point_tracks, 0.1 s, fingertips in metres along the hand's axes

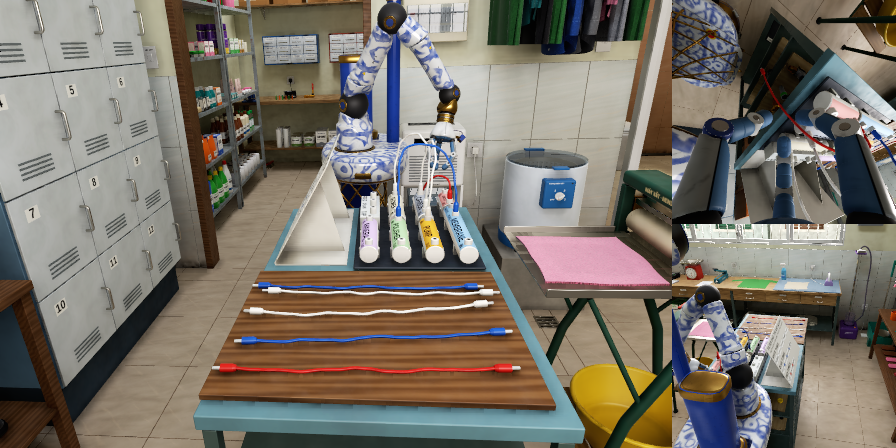R 358 -208 1614, -16 99 2, -2 2 -100, 32, tips 0 -24 147, 21 12 147, -21 12 146. Base. Camera 1345, -4 -93 -37
0: (442.3, 130.4, 1.612)
1: (435.0, 164.9, 1.640)
2: (438.1, 163.3, 1.588)
3 thumb: (0.000, -0.024, 0.147)
4 index: (0.021, 0.012, 0.147)
5 middle: (-0.021, 0.012, 0.146)
base: (0.000, 0.000, 0.000)

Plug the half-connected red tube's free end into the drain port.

0: (434.1, 144.7, 1.656)
1: (429.0, 178.5, 1.677)
2: (430.5, 176.3, 1.626)
